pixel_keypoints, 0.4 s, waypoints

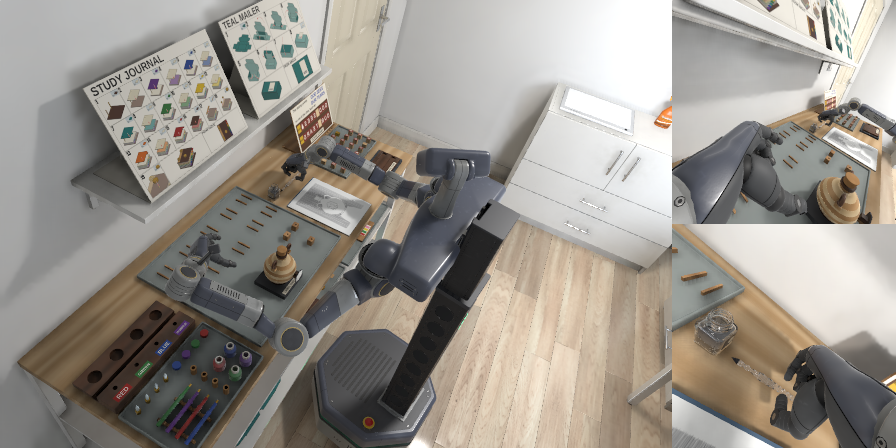R -179 -191 1996, -15 69 71, -88 -42 22, 11, tips 17 28 106, 18 65 107, 6 43 70, -10 40 63, -22 39 57. L -321 77 1382, 49 14 86, 53 74 -42, 59, tips 15 3 124, 15 -97 126, 6 -44 74, -10 -41 66, -21 -40 59. Base. Camera 1321, 15 -69 -70

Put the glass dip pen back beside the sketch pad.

R468380471470419472460413473t500500500i499501500m500500503r500500504l500500503 L358532500396556499383521501t500501500m500500500r500500500l500500500 B500500500
